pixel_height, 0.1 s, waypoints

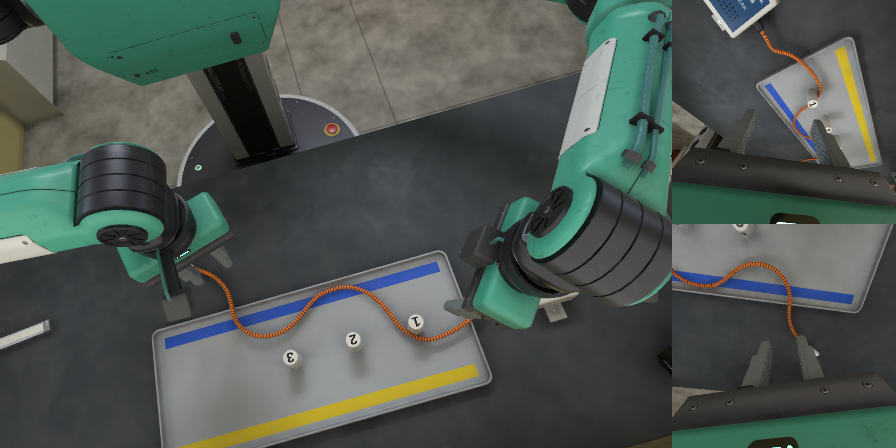R -227 554 186, 0 100 0, -85 0 -53, 32. L 92 518 153, -27 95 17, -44 4 -90, 69. Camera 661, -10 91 39, 99 11 0

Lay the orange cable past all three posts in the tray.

R208266105500500500500 L486235153500501500500
